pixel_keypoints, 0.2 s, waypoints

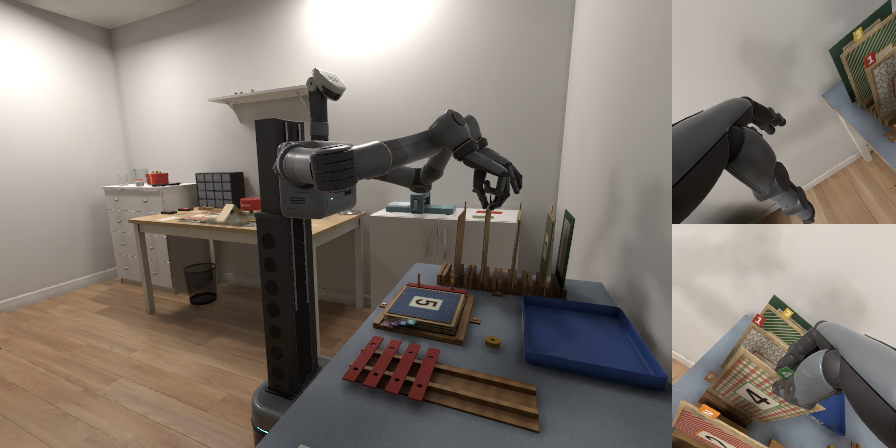R 392 -52 884, 3 98 19, 90 6 -44, 0, tips 17 39 123, 24 55 124, 6 54 124, -13 40 62. L 507 -111 1096, 3 98 19, -89 -6 46, 96, tips 17 13 122, 29 -106 123, 6 -107 125, -18 -107 121. Base. Camera 348, -3 -98 -19

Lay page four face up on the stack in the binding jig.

R655378457t504524490i499487494m500488494r500500497 L660389500 B500500500
